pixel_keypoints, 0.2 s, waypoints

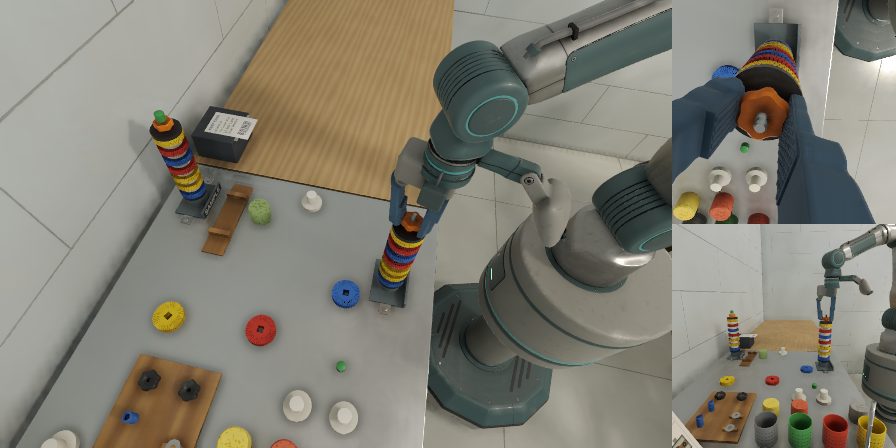R 136 2 576, -4 55 83, 88 41 -23, 29. Camera 714, 4 -55 -83

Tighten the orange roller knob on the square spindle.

R602430495577498493586511498
